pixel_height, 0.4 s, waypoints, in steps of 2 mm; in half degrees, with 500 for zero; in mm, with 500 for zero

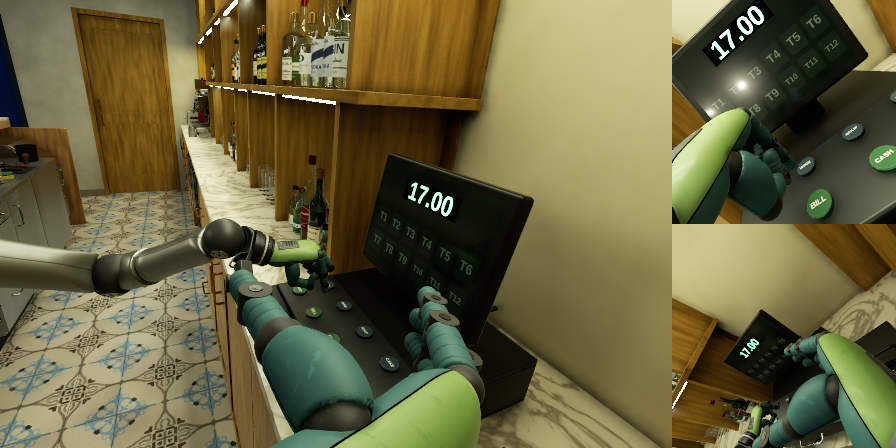R 12 115 173, -22 3 98, 96 21 21, 96, tips 15 -12 123, 21 106 124, 4 106 125, -13 107 122, -28 104 102. L -2 377 610, 49 86 14, -83 51 -25, 0, tips 21 -44 80, 18 -48 125, 6 -44 75, -10 -40 66, -22 -39 60. Camera 1476, 2 36 93, 100 -6 0

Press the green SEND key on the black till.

R343299681 L301277542500489502500t500500500i500500500m500500501r500500500l500500500
